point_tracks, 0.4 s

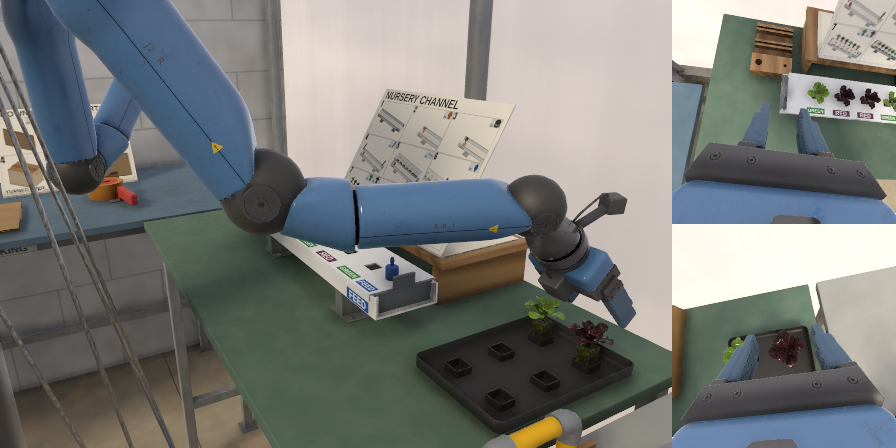R 370 111 758, 60 59 53, 47 28 -84, 74. L -275 -222 1262, 60 63 49, 40 29 -87, 38. Base. Camera 1321, -2 -95 -33
0: (564.4, 253.8, 0.694)
1: (568.5, 288.6, 0.798)
2: (627.0, 315.6, 0.719)
10: (180.5, 90.4, 1.204)
11: (220.9, 130.5, 1.237)
12: (215.7, 127.2, 1.287)
base: (0.000, 0.000, 0.000)

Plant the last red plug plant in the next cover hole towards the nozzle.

0: (559.8, 279.0, 0.707)
1: (564.4, 310.0, 0.811)
2: (621.4, 338.8, 0.732)
10: (180.4, 90.4, 1.204)
11: (220.9, 130.5, 1.237)
12: (215.6, 127.2, 1.287)
